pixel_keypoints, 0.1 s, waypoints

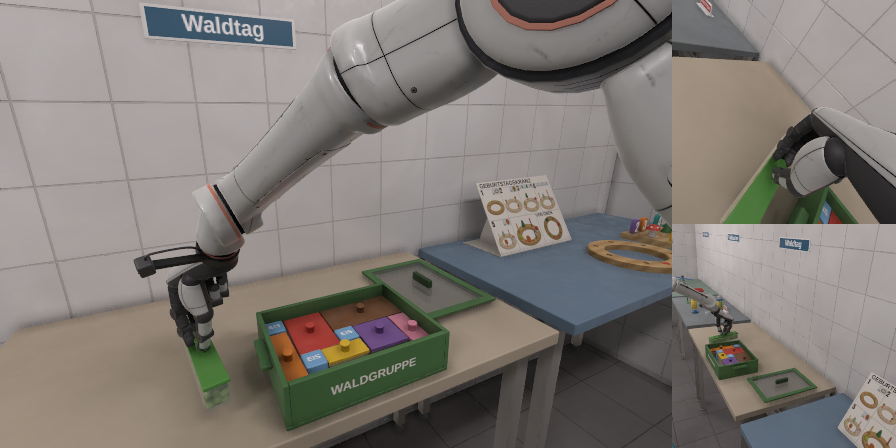R -254 210 591, 3 96 26, -72 -16 68, 10, tips 22 51 176, 34 81 178, 9 83 178, -14 59 80, -31 59 73. Base. Camera 1329, -3 -96 -27

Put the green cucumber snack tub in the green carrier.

R375531472384628476382621471t502522493i498489496m500490496r499503499l501500500 B499500500
